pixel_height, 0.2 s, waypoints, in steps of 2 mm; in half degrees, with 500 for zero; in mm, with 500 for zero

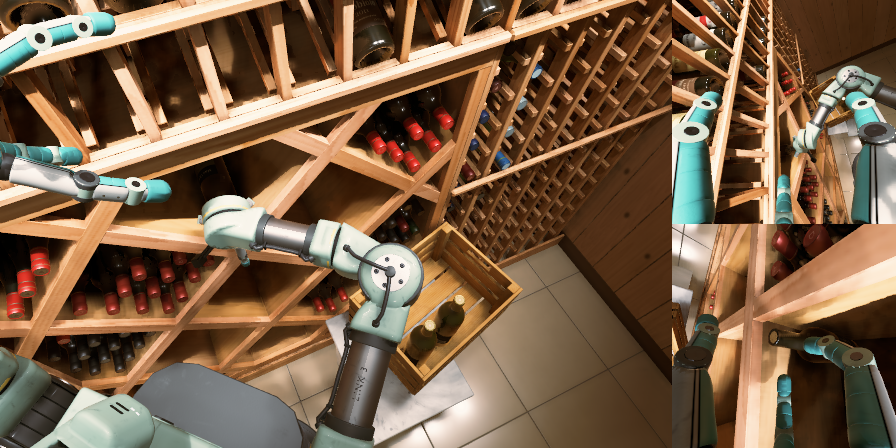R -236 819 503, -22 84 50, -34 -54 77, 87, tips 0 -86 146, 29 17 146, -30 17 147. L -206 285 277, 57 57 59, 64 14 -75, 142, tips 0 82 147, 71 -41 147, -71 -41 147. Camera 1613, -1 85 52, 100 1 0

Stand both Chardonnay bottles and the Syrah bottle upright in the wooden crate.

R229221383500500500499t500500500i500500500m499499499 L103125664499500500500
